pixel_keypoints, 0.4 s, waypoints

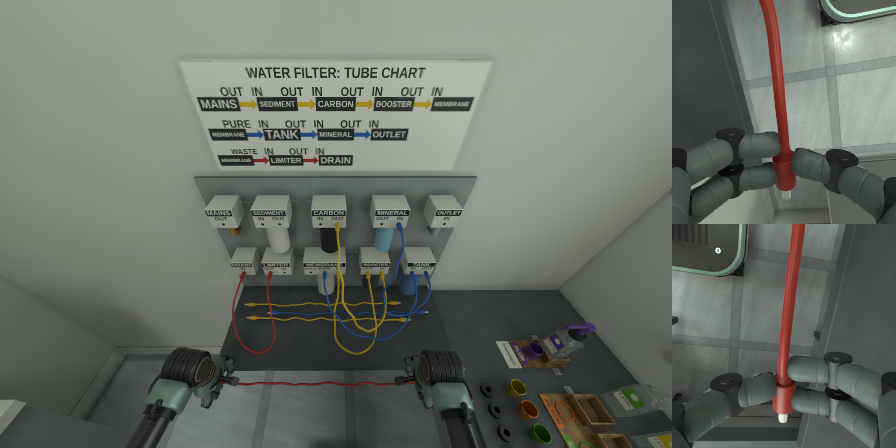R 235 468 664, 2 66 75, -20 -73 66, 6, tips 0 -12 130, 12 10 130, -12 11 131. L -334 468 664, -4 67 74, -22 72 -66, 6, tips 0 13 129, 12 -10 130, -12 -11 131. Base. Head 0 41. Camera 862, 0 -76 -65

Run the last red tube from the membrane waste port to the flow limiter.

R593713462581729474577718465t500520485i500484491m500481489 L373695466387712476391704466t500479484i500518489m500520487 B500500500 E500501
